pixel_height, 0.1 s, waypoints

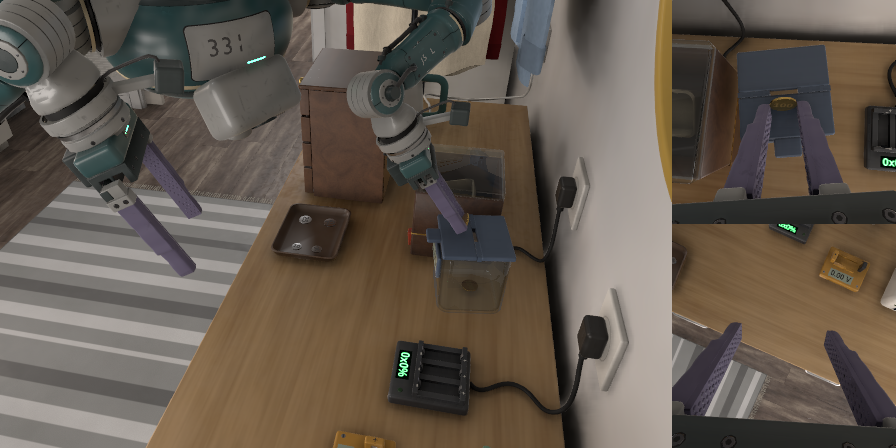R -161 363 465, 38 92 8, 11 4 -99, 80. L 171 499 669, 55 84 -3, -6 0 -100, 25. Camera 650, -1 61 80, 100 1 0

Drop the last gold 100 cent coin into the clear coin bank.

R186233286 L464218148500500496495
